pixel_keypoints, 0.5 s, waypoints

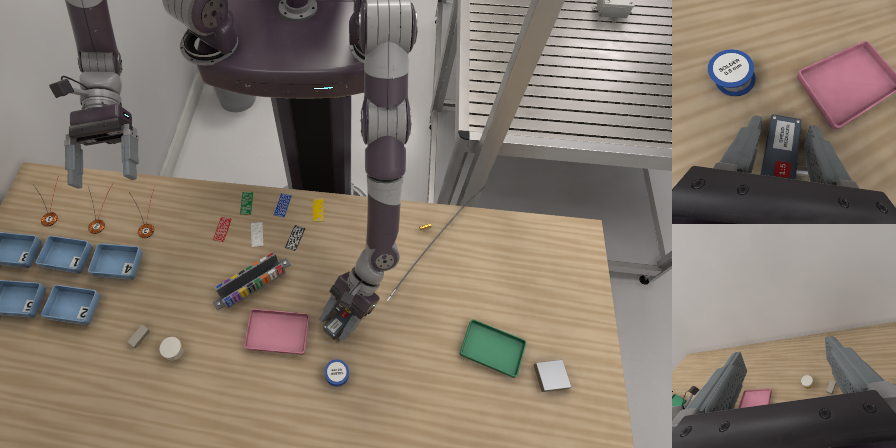R -415 -85 876, 11 97 -20, -98 14 12, 94. L -1 232 1131, -44 78 45, -71 -61 35, 53. Camera 1130, -2 -48 -88

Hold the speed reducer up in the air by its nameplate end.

R270339505304423509245440505 L522591496495643488502652504
